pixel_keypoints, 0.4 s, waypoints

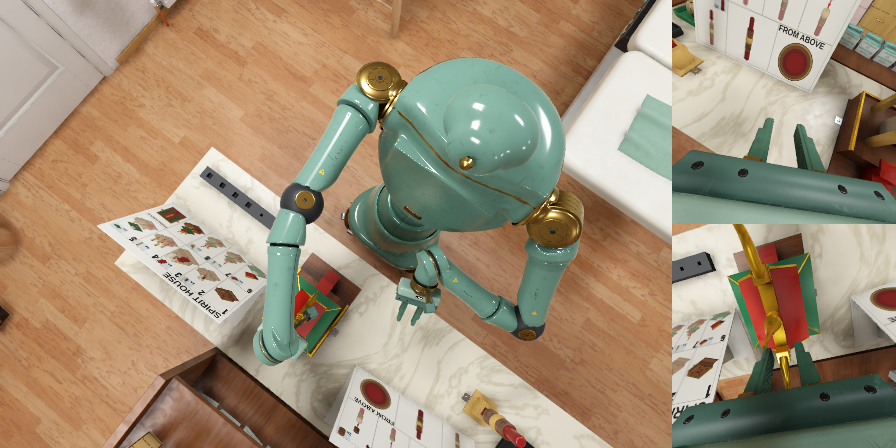R -120 272 1016, 0 16 99, 79 60 -10, 30. L 199 266 1134, -22 80 56, -95 -30 5, 30. Base. Camera 2166, 0 -16 -99

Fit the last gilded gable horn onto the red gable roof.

R446667495444650495459668495 L584594500 B500500500
